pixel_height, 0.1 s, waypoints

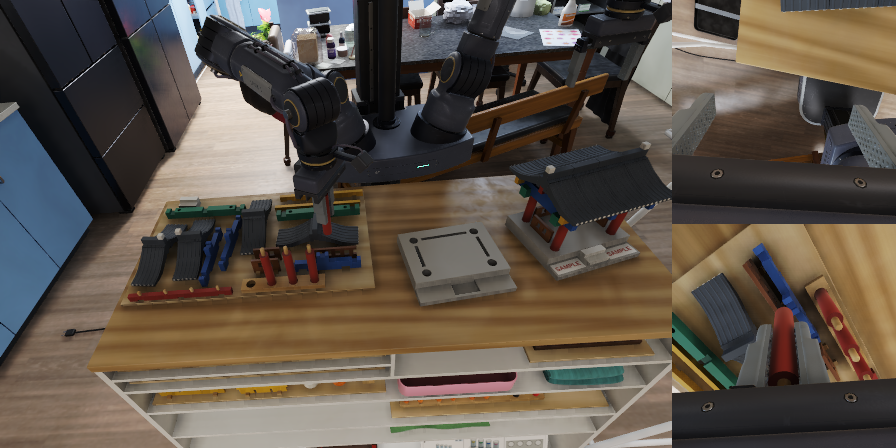R -58 481 551, -1 100 0, -43 0 -90, 17. L 537 363 809, 0 100 0, -99 0 -14, 110. Base. Camera 650, -5 68 73, 100 8 0

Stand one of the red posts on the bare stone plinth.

R360213147501506499484 L597075288500500500500 B500501501
